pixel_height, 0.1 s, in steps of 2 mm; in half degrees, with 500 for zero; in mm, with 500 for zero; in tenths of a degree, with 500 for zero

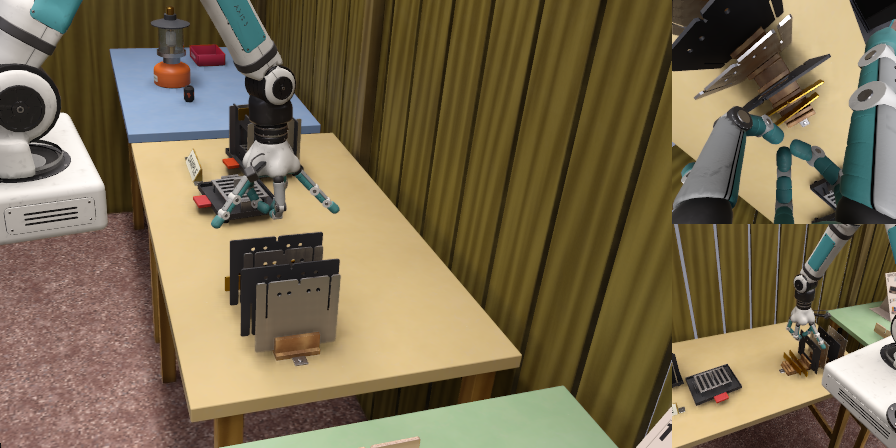R -76 647 1248, 4 100 -4, -34 6 94, 13, tips 0 -14 132, 112 -37 129, 9 12 133, -8 12 133, -112 -36 130. Base. Camera 1637, 3 47 88, 100 -7 0

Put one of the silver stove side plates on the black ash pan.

R277223499497502500499t500500500i500500500m499500500r500500500l499499498 B500500500
